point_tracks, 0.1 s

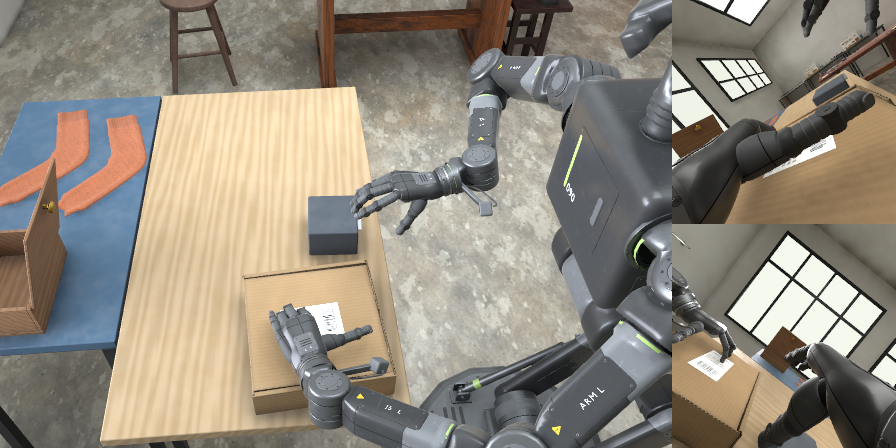R 88 -5 1246, -63 64 44, -74 -30 -60, 96, tips 15 -12 123, 21 106 124, 4 106 125, -13 107 121, -28 103 103. L -65 213 1208, -18 18 97, 33 94 -12, 44, tips 123 -19 41, 21 -77 125, 2 -79 123, -13 -79 122, -29 -103 103. Base. Camera 1088, 0 -69 -73
0: (420.9, 179.7, 1.193)
1: (399.2, 229.3, 1.281)
2: (358.4, 211.4, 1.211)
3: (0.015, -0.012, 0.123)
4: (0.021, 0.106, 0.124)
5: (0.004, 0.106, 0.125)
6: (-0.013, 0.107, 0.121)
7: (-0.028, 0.103, 0.103)
10: (309.9, 333.0, 1.092)
11: (306.6, 350.0, 1.204)
12: (295.9, 318.0, 1.212)
13: (0.123, -0.019, 0.041)
14: (0.021, -0.077, 0.125)
15: (0.002, -0.079, 0.123)
16: (-0.013, -0.079, 0.122)
17: (-0.029, -0.103, 0.103)
base: (0.000, 0.000, 0.000)

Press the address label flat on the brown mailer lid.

0: (420.7, 179.7, 1.193)
1: (399.0, 229.3, 1.281)
2: (358.1, 211.5, 1.211)
7: (-0.028, 0.105, 0.103)
10: (309.5, 334.6, 1.097)
11: (306.8, 351.5, 1.208)
12: (296.4, 321.4, 1.217)
13: (0.124, -0.019, 0.041)
14: (0.021, -0.078, 0.125)
15: (0.005, -0.071, 0.125)
17: (-0.028, -0.105, 0.102)
